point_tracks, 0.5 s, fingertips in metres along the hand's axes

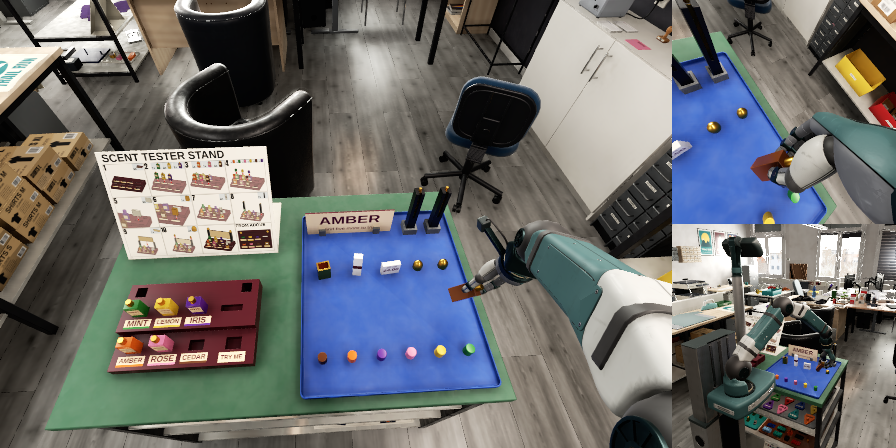R 300 141 699, -52 57 64, 79 2 62, 17, tips 15 32 124, 20 64 125, 4 64 125. Base. Head 87 53. Camera 776, 0 -61 -80
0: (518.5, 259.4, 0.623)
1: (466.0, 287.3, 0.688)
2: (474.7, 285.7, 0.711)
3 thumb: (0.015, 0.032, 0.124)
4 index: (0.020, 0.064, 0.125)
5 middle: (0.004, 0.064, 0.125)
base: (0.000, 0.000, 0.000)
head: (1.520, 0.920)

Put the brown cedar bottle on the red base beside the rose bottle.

0: (523.6, 269.0, 0.596)
1: (463.7, 284.4, 0.672)
2: (470.1, 289.6, 0.680)
3 thumb: (0.017, 0.047, 0.119)
4 index: (0.020, 0.053, 0.121)
5 middle: (0.004, 0.059, 0.123)
